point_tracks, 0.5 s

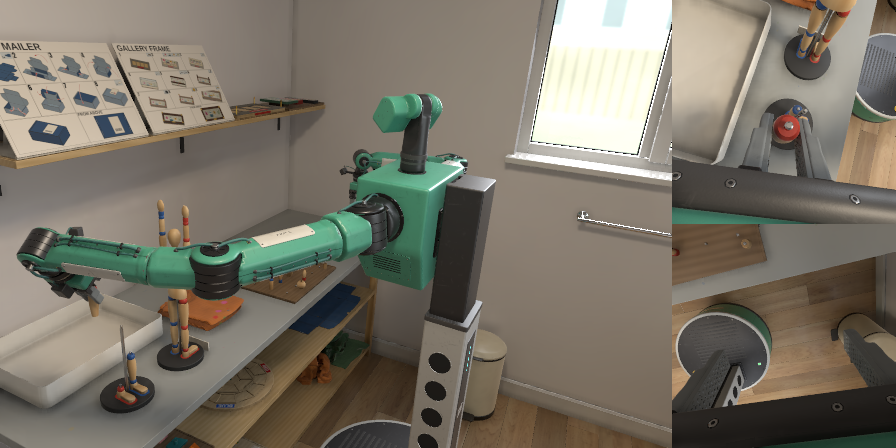R 93 -60 2073, -6 94 34, 48 -27 84, 110. L -586 176 1221, 13 59 80, 95 15 -27, 21. Base. Camera 927, 6 -94 -34
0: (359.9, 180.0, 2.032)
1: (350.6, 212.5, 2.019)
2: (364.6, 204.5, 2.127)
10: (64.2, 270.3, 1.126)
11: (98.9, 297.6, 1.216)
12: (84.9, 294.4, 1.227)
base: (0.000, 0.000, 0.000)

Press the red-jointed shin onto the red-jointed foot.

0: (360.0, 180.0, 2.032)
1: (350.7, 212.5, 2.019)
2: (364.6, 204.6, 2.127)
10: (76.6, 319.9, 1.174)
11: (108.8, 342.4, 1.263)
12: (103.0, 340.1, 1.271)
